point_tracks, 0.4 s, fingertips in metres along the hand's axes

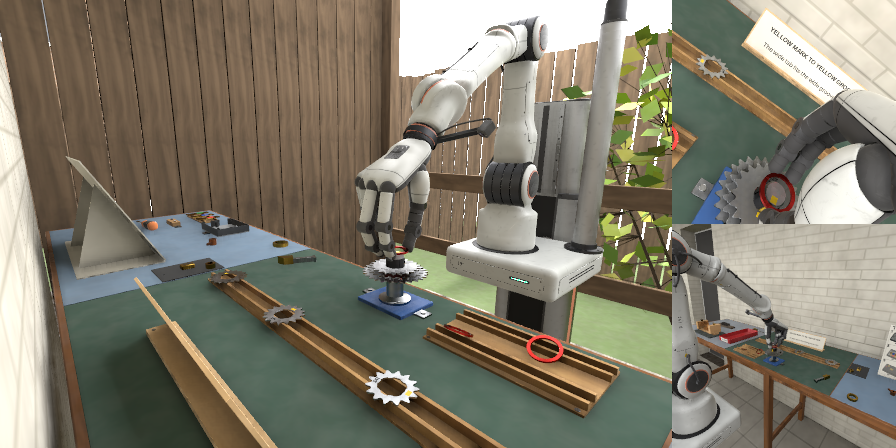R 111 38 674, 1 98 21, -78 14 -61, 38, tips 21 36 177, 34 96 178, 9 96 178, -14 59 83, -31 58 75. Base. Camera 302, -2 -97 -22
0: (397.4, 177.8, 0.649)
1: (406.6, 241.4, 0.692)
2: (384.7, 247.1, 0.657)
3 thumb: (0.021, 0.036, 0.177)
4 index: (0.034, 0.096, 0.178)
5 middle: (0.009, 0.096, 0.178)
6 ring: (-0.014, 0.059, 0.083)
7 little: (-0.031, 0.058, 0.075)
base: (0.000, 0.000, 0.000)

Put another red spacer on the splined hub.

0: (397.1, 178.7, 0.649)
1: (403.6, 242.8, 0.688)
2: (387.2, 247.1, 0.662)
3 thumb: (0.021, 0.041, 0.176)
4 index: (0.033, 0.094, 0.178)
5 middle: (0.009, 0.092, 0.177)
6 ring: (-0.015, 0.060, 0.083)
7 little: (-0.030, 0.058, 0.075)
